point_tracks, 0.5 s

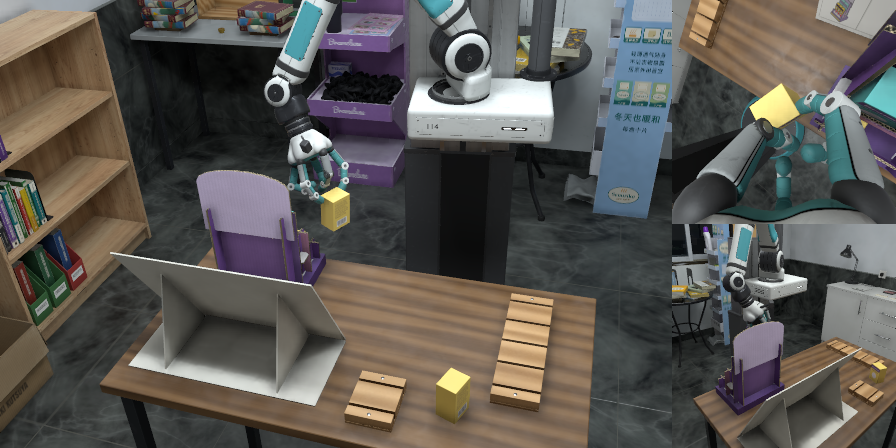R -18 -70 1625, 40 91 11, -55 14 83, 31, tips 0 17 125, 31 -8 146, 16 22 108, -16 22 108, -31 -7 145. Base. Camera 1035, -6 -84 -54
0: (305.8, 144.0, 1.612)
1: (333.3, 190.3, 1.604)
2: (321.3, 194.3, 1.647)
3: (0.000, 0.017, 0.125)
4: (0.031, -0.008, 0.146)
5: (0.016, 0.022, 0.108)
6: (-0.016, 0.022, 0.108)
7: (-0.031, -0.007, 0.145)
base: (0.000, 0.000, 0.000)

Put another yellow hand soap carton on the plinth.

0: (289.1, 126.7, 1.700)
1: (292.5, 176.0, 1.675)
2: (292.4, 177.5, 1.726)
3: (0.000, 0.016, 0.124)
4: (0.015, -0.007, 0.139)
5: (0.016, 0.022, 0.109)
7: (-0.016, -0.006, 0.139)
